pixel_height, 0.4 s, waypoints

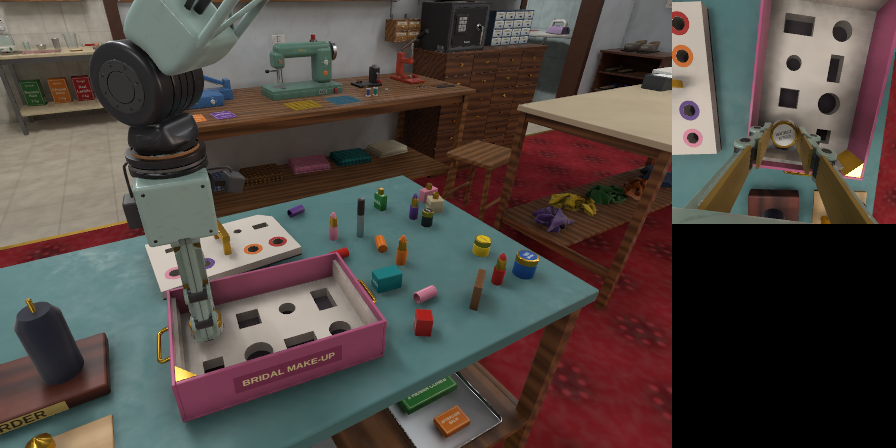R -201 419 451, 0 100 0, 37 0 -93, 46. Camera 478, 0 50 86, 100 0 0

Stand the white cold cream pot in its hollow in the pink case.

R202312059500500500515
